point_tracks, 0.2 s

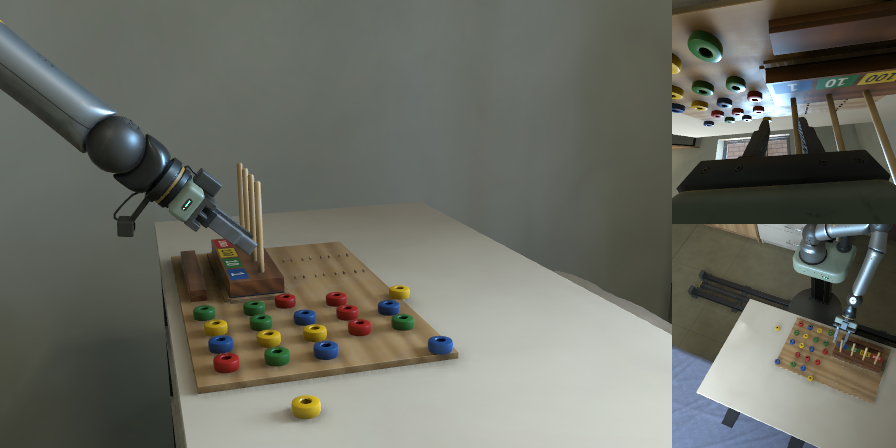R -132 24 1063, 74 59 32, -23 -23 95, 41. Base. Camera 371, -2 -97 -24
0: (176.8, 189.5, 1.024)
1: (246.1, 244.9, 1.034)
2: (241.6, 234.2, 1.091)
base: (0.000, 0.000, 0.000)

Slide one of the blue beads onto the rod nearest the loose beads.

0: (185.0, 199.4, 0.997)
1: (251.8, 261.2, 1.000)
2: (250.4, 249.0, 1.058)
